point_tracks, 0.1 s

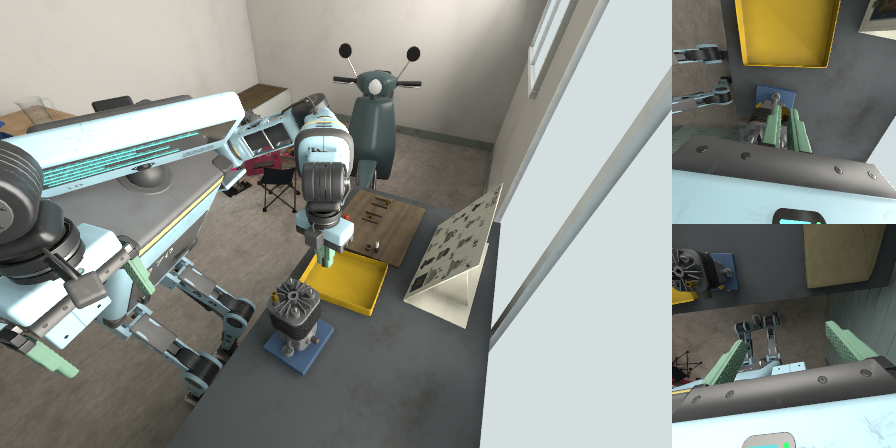R -292 126 391, 0 74 67, -33 63 -70, 110. L -25 79 677, -1 74 67, 83 38 -40, 10. Base. Camera 1484, 0 -74 -67
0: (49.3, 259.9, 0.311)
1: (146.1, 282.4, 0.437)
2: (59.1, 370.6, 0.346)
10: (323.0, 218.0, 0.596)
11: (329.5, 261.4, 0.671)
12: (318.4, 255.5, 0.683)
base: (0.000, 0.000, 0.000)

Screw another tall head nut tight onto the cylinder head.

0: (49.0, 259.9, 0.311)
1: (146.0, 282.3, 0.437)
2: (59.0, 370.6, 0.346)
10: (313.0, 226.4, 0.558)
11: (319.2, 270.4, 0.634)
12: (311.4, 266.1, 0.643)
